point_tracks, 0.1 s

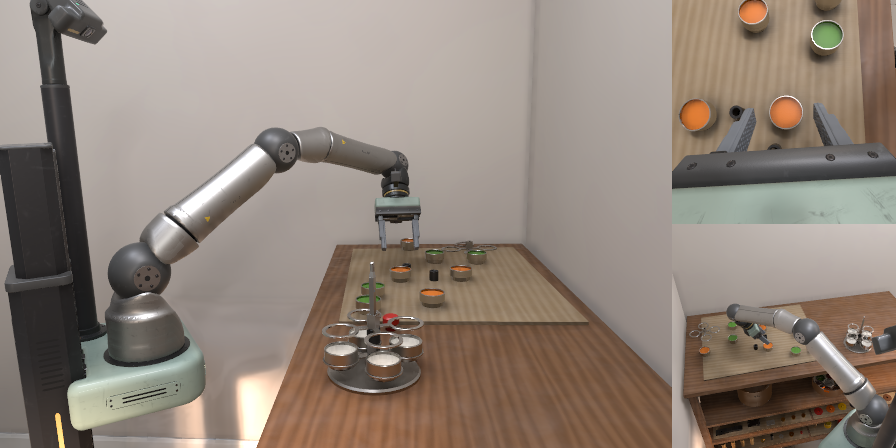R 157 51 1330, 3 91 -41, -100 3 0, 68. Base. Camera 406, -3 -98 -19
0: (395.5, 199.8, 1.379)
1: (417.1, 243.2, 1.330)
2: (381.1, 244.2, 1.330)
base: (0.000, 0.000, 0.000)

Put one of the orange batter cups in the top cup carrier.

0: (395.4, 202.5, 1.376)
1: (417.1, 246.1, 1.327)
2: (381.0, 247.1, 1.326)
